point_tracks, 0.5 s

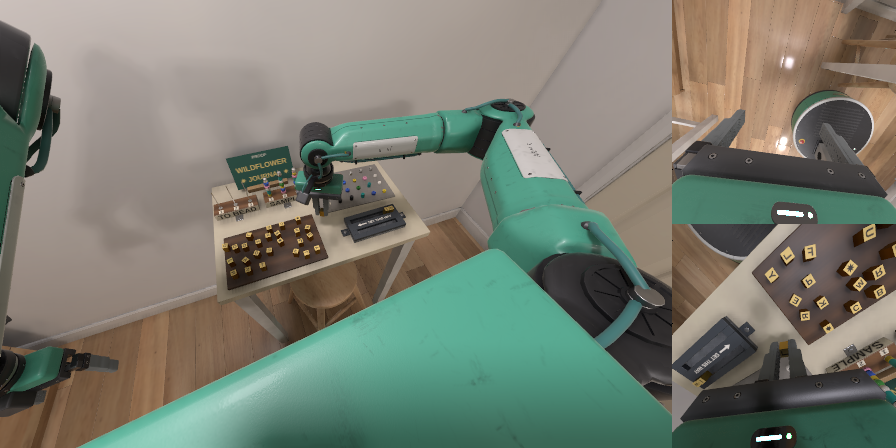R -40 -38 630, 0 59 80, -99 -10 8, 13. L -503 302 431, 0 60 80, 91 -33 25, 110. Base. Head -24 53. Camera 560, 0 -60 -80
0: (318.3, 177.2, 0.534)
1: (326.7, 210.1, 0.629)
2: (315.2, 209.0, 0.632)
10: (-1.1, 377.1, 0.335)
11: (112.8, 363.8, 0.447)
12: (31.7, 397.8, 0.415)
base: (0.000, 0.000, 0.000)
head: (-0.425, 0.926)

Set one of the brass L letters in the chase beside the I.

0: (376.7, 169.6, 0.554)
1: (372.8, 204.3, 0.646)
2: (368.7, 199.9, 0.656)
10: (-1.1, 377.2, 0.335)
11: (112.9, 363.7, 0.447)
12: (31.8, 397.8, 0.415)
